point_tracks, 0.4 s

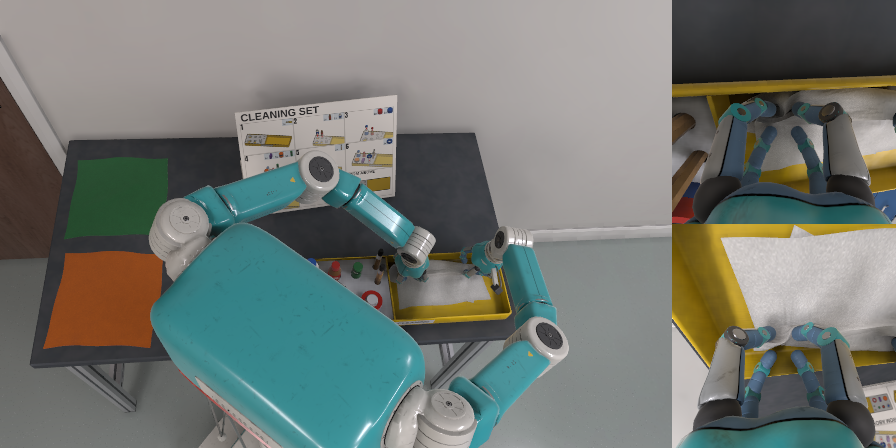R 361 112 1500, -23 33 92, -74 -67 5, 29, tips 0 -21 123, 21 0 123, 0 21 123, -21 0 123. L 193 124 1479, 5 35 94, 65 -72 24, 29, tips 0 21 123, 21 0 123, 0 -21 123, -21 0 123. Base. Camera 2167, 8 -48 -87
0: (492.6, 252.4, 1.389)
1: (477.6, 271.1, 1.498)
2: (463.8, 258.7, 1.501)
3: (0.000, -0.021, 0.123)
4: (0.021, 0.000, 0.123)
5: (0.000, 0.021, 0.123)
6: (-0.021, 0.000, 0.123)
10: (412.2, 256.7, 1.367)
11: (414.3, 263.3, 1.485)
12: (402.8, 277.0, 1.473)
13: (0.000, 0.021, 0.123)
14: (0.021, 0.000, 0.123)
15: (0.000, -0.021, 0.123)
16: (-0.021, 0.000, 0.123)
base: (0.000, 0.000, 0.000)

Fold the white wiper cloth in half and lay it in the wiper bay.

0: (493.3, 251.7, 1.386)
1: (478.3, 270.6, 1.495)
2: (464.2, 258.0, 1.497)
10: (412.5, 256.3, 1.365)
11: (414.8, 262.7, 1.483)
12: (403.0, 276.8, 1.471)
